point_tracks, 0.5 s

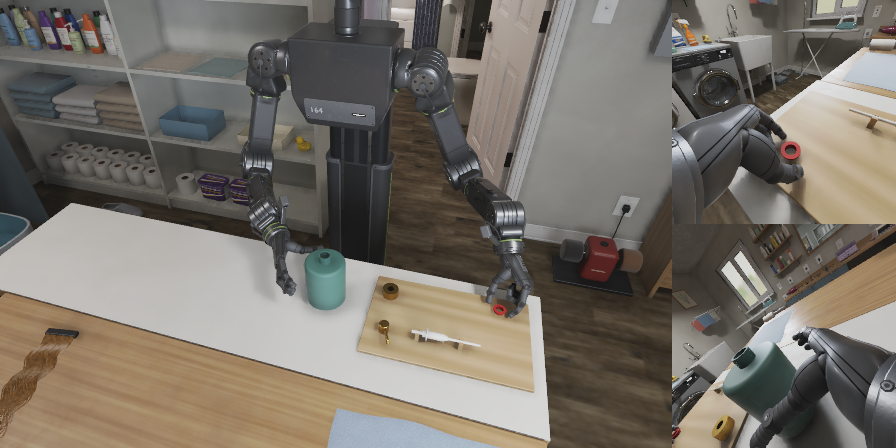R -55 98 970, 89 43 -17, -41 57 -71, 81, tips 12 -28 92, 17 108 92, 3 108 93, -11 109 90, -25 102 74. L 360 179 949, -44 88 19, -66 -46 59, 27, tips 13 -12 105, 13 -67 105, 5 -37 62, -8 -34 56, -18 -32 50. Base. Camera 755, -1 -79 -62
0: (264.0, 243.7, 0.990)
1: (320.1, 253.1, 1.006)
2: (299.8, 282.0, 0.934)
3: (0.012, -0.028, 0.092)
4: (0.017, 0.108, 0.092)
5: (0.003, 0.108, 0.093)
6: (-0.011, 0.109, 0.090)
7: (-0.025, 0.102, 0.074)
10: (529.0, 257.5, 0.926)
11: (490.7, 298.9, 0.963)
12: (509.8, 311.2, 0.935)
13: (0.013, -0.012, 0.105)
14: (0.013, -0.067, 0.105)
15: (0.005, -0.037, 0.062)
16: (-0.008, -0.034, 0.056)
17: (-0.018, -0.032, 0.050)
base: (0.000, 0.000, 0.000)

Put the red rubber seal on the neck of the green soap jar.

0: (276.5, 246.8, 0.981)
1: (332.9, 256.0, 0.997)
2: (313.7, 285.6, 0.925)
3: (0.012, -0.023, 0.096)
4: (0.017, 0.097, 0.099)
5: (0.003, 0.099, 0.100)
6: (-0.011, 0.100, 0.096)
7: (-0.024, 0.096, 0.080)
10: (528.6, 258.7, 0.927)
11: (490.5, 300.1, 0.964)
12: (509.5, 312.4, 0.936)
16: (-0.008, -0.034, 0.055)
17: (-0.018, -0.033, 0.050)
